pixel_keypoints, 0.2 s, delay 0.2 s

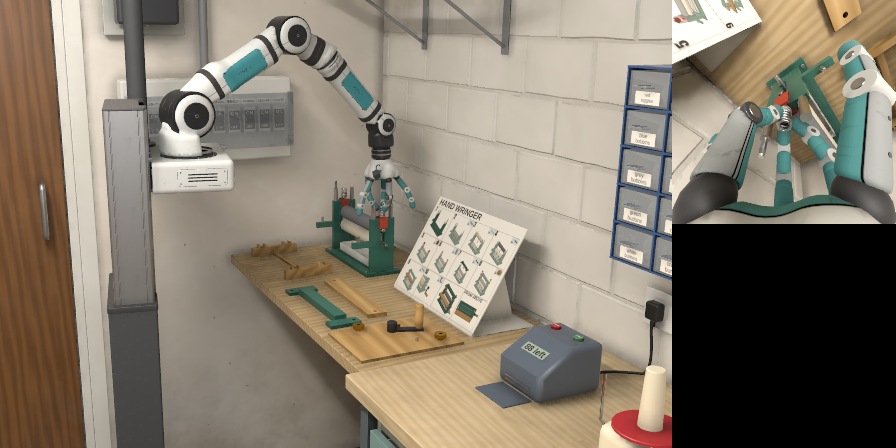R 141 -54 2409, 3 97 25, -41 -21 89, 16, tips 0 -15 147, 89 -29 145, 10 13 146, -10 13 147, -89 -29 145. Base. Camera 1598, 1 -97 -25

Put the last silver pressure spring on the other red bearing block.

R544415500548475498541470502t500490499i509497496m505506499r496506499l491497496 B500500500
